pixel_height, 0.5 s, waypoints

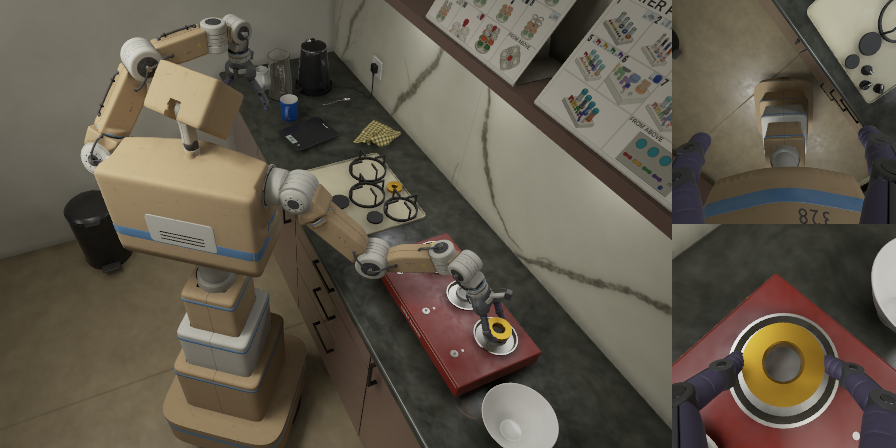R 488 1207 786, 52 82 -24, -43 0 -90, 64, tips 0 -41 146, 0 40 146. L -258 878 1370, 0 100 0, 97 0 -23, 126, tips 0 75 146, 0 -74 147. Base. Camera 1333, 2 72 70, 100 -3 0

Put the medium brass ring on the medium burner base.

R496329115500499500486t500522496i500469492 L243102455500500500500 B500500501
